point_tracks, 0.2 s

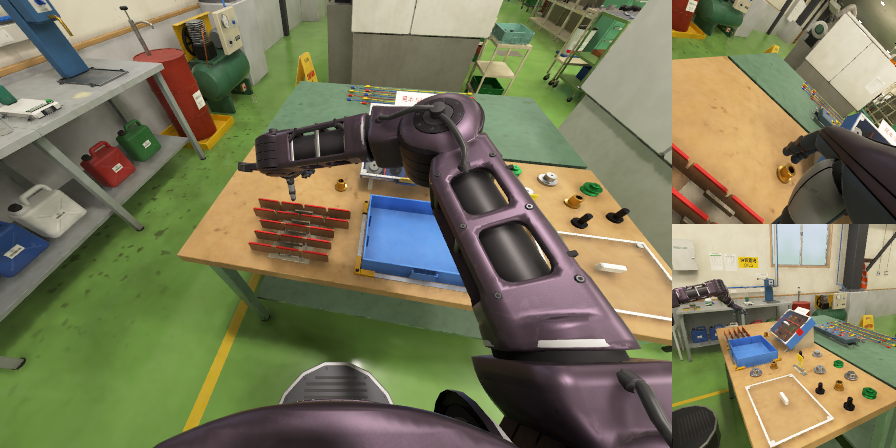R -100 -110 596, 2 53 85, 17 -84 52, 81, tips 13 -11 103, 20 89 104, 5 90 105, -8 33 56, -18 32 50. Base. Head 0 52. Camera 576, 0 -62 -79
0: (288.7, 144.2, 0.494)
1: (292.2, 196.3, 0.570)
2: (302.1, 168.3, 0.622)
3: (0.013, -0.011, 0.103)
4: (0.020, 0.089, 0.104)
5: (0.005, 0.090, 0.105)
6: (-0.008, 0.033, 0.056)
7: (-0.018, 0.032, 0.050)
base: (0.000, 0.000, 0.000)
head: (0.000, 0.907)

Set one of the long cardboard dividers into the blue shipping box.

0: (290.3, 154.1, 0.514)
1: (293.4, 203.1, 0.589)
2: (302.9, 175.4, 0.642)
3: (0.013, -0.010, 0.103)
6: (-0.009, 0.034, 0.056)
7: (-0.017, 0.032, 0.050)
head: (0.000, 0.905)
